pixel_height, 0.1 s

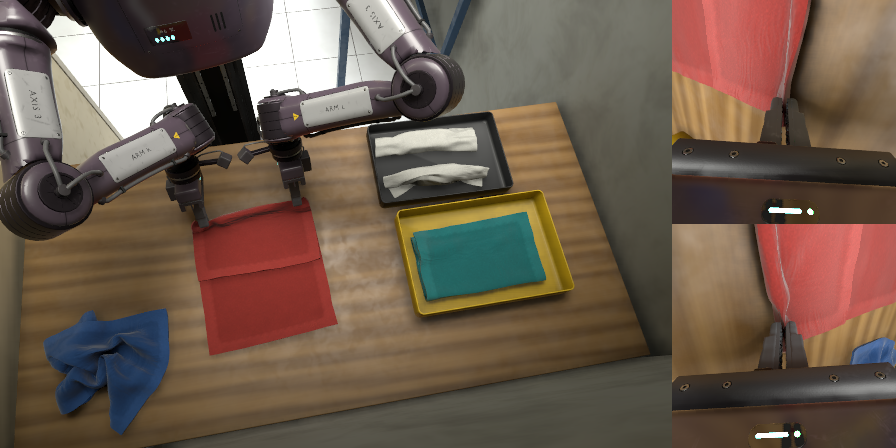R -264 973 345, 13 86 -49, 22 -50 -84, 4. L -58 974 399, 13 86 -49, -22 50 84, 4. Base. Camera 1012, 3 94 33, 100 -3 0

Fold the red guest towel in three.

R202219036500500500496 L295197036500500500496 B500500500
